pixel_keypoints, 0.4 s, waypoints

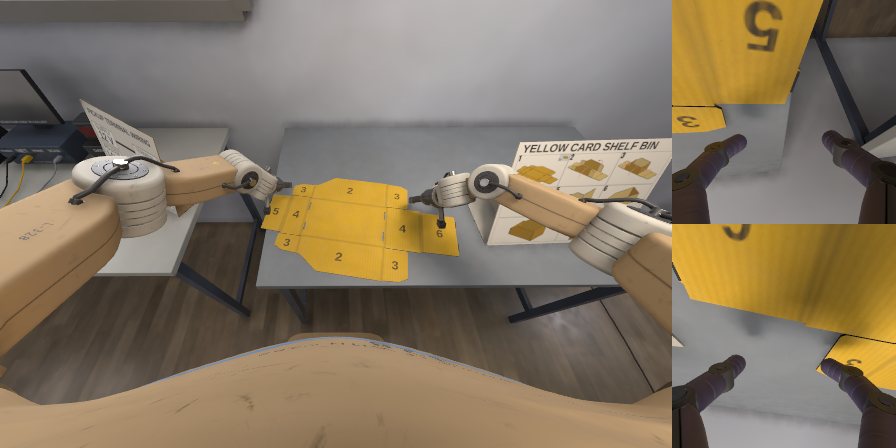R 297 -75 749, 12 -1 99, -99 1 12, 70, tips 0 -44 146, 0 42 147. L -214 -131 787, -12 -14 98, -99 2 -12, 70, tips 0 44 146, 0 -43 147. Base. Head 0 57. Camera 1435, 0 -54 -84

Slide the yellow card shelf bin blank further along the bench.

R599471531603475525573475527t500500500i500500500 L434451528424452524453452525t500500500i500500500 B500500500
